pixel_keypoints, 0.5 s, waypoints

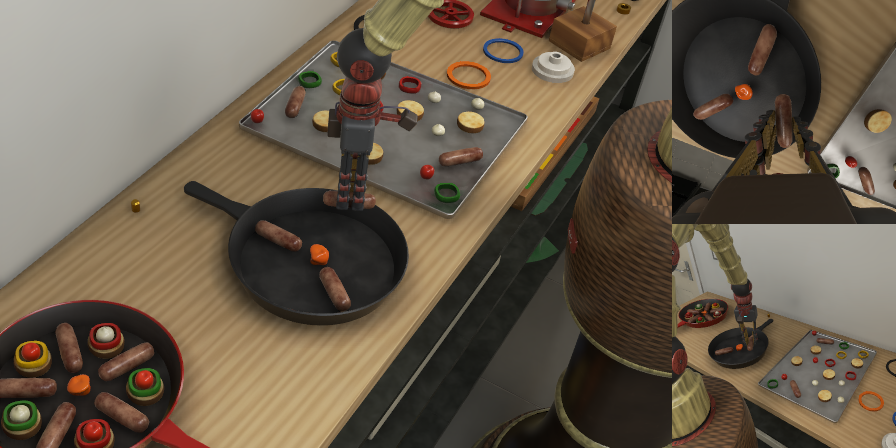R 25 -54 1704, -6 72 69, 3 -69 72, 27. Base. Camera 1226, 7 -73 -68

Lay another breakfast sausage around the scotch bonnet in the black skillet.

R536423478531518479529492477 B500500500
